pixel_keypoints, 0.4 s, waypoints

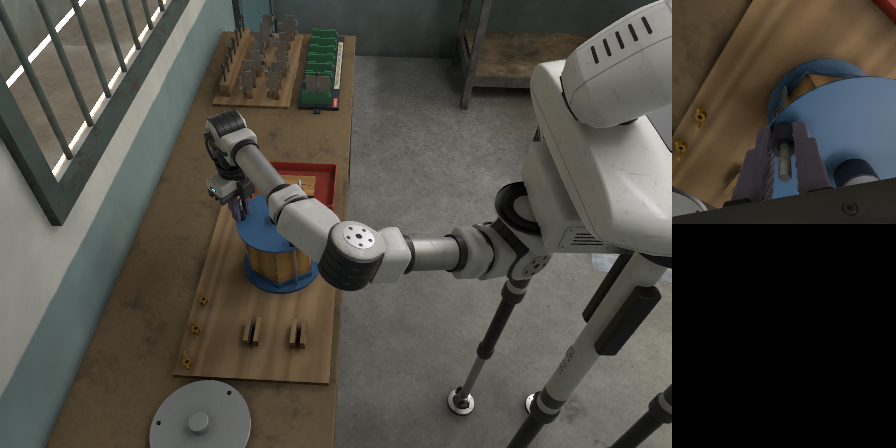R -211 -27 1151, -1 68 73, 68 -53 51, 17. Camera 1829, 1 -68 -73

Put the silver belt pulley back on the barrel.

R398421501395491497414472505
